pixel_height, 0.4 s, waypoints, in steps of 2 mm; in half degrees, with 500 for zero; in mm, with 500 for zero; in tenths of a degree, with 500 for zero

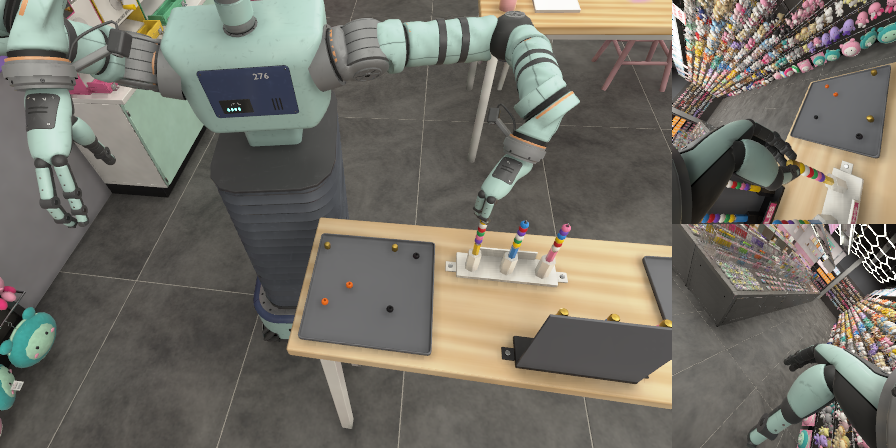R -323 341 349, 0 100 0, -3 0 -100, 81, tips 13 -10 103, 18 89 104, 3 90 105. L 219 603 487, 0 100 0, 64 0 77, 5, tips 14 -31 104, 20 -48 105, 5 -48 105. Base. Camera 1592, -7 78 62, 100 9 0

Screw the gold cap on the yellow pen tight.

R093187625 L486212494500574501495t501487495i498508497m500506498 B500500500
